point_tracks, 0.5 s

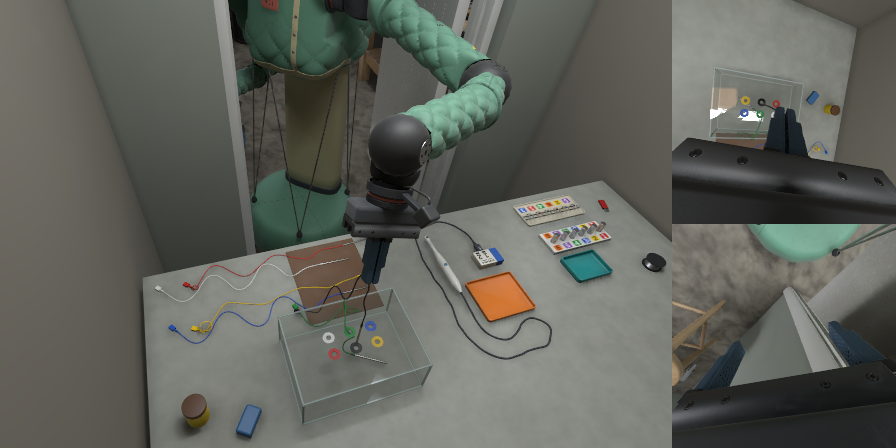R -405 -299 1637, -2 79 61, 98 15 -16, 110. L 55 80 692, -17 93 34, -93 -3 -37, 2. Camera 1678, 6 -69 -72
0: (222.8, 113.4, 1.564)
1: (211.2, 141.6, 1.648)
2: (243.5, 145.6, 1.627)
10: (385.4, 202.5, 0.651)
11: (363.6, 273.6, 0.688)
12: (375.8, 273.5, 0.696)

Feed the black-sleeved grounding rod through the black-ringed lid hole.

0: (222.9, 113.4, 1.564)
1: (211.2, 141.6, 1.648)
2: (243.5, 145.7, 1.627)
10: (382.4, 215.9, 0.682)
11: (365.2, 284.7, 0.717)
12: (378.1, 282.9, 0.728)
